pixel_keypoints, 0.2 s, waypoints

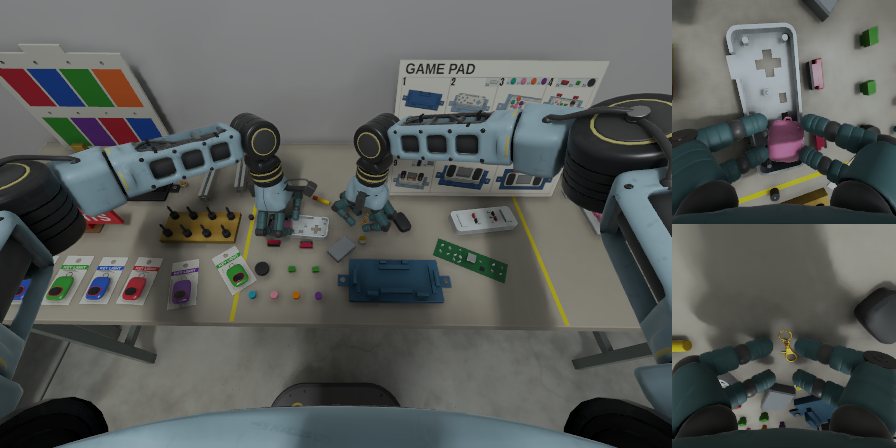R 57 2 653, -8 67 73, 89 37 -25, 18, tips 19 -17 109, 19 17 109, -19 16 109, -19 -16 109. L -111 10 640, 13 72 68, -22 69 -69, 28, tips 19 22 109, 19 -22 109, -19 -23 109, -19 23 109. Base. Head 0 56. Camera 1322, 0 -56 -83

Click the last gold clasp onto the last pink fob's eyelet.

R532438500516495500531504500t500501499i500500500m500500500r500500500 L435441501447515507453496496t500496500i500504500m500500500r500500501 B501500500 E500500
